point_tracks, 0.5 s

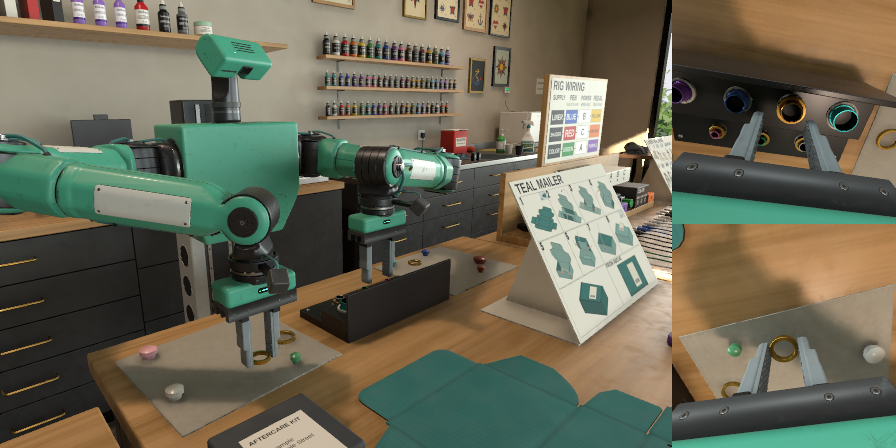R -113 190 666, 2 97 25, -77 17 -62, 31. L 80 96 874, 2 97 23, -77 16 -62, 46. Base. Camera 1250, -2 -97 -24
0: (253.6, 275.0, 0.636)
1: (273.3, 345.4, 0.681)
2: (243.2, 357.4, 0.650)
10: (376.6, 211.7, 0.846)
11: (364.0, 276.1, 0.854)
12: (388.1, 268.3, 0.894)
base: (0.000, 0.000, 0.000)

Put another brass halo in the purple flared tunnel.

0: (300.2, 221.2, 0.684)
1: (313.6, 291.1, 0.726)
2: (291.7, 298.3, 0.700)
10: (393.6, 198.9, 0.950)
11: (382.3, 256.3, 0.958)
12: (403.1, 250.1, 0.999)
